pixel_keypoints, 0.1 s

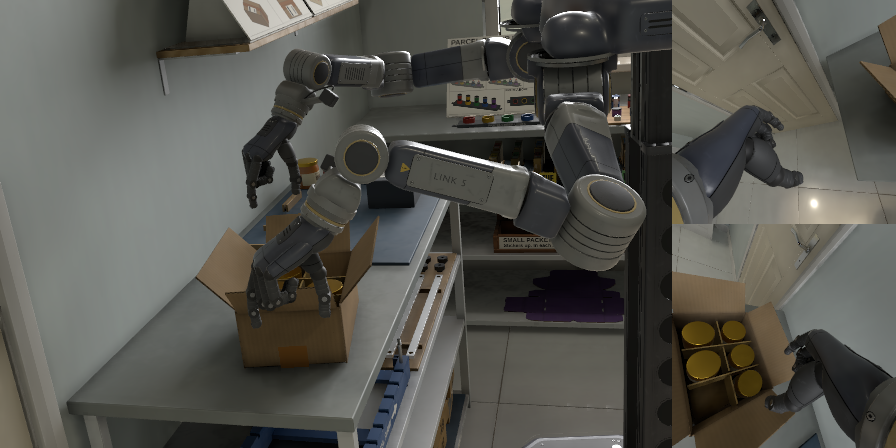R -112 -54 1478, 11 94 33, -80 28 -52, 51, tips 15 1 124, 15 92 125, 6 44 74, -10 40 66, -22 39 60. L -61 118 1072, 11 94 34, 99 -14 9, 51, tips 15 -2 125, 15 -92 126, 6 -44 74, -10 -40 66, -21 -39 60. Base. Camera 668, -11 -94 -33

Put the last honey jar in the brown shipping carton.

R429359500455446501420463499t500500500i501500500m500500500r500500500l500500499 L442505500482625500425639500t500500500i500500500m500500499r500500500l501500500 B496490504
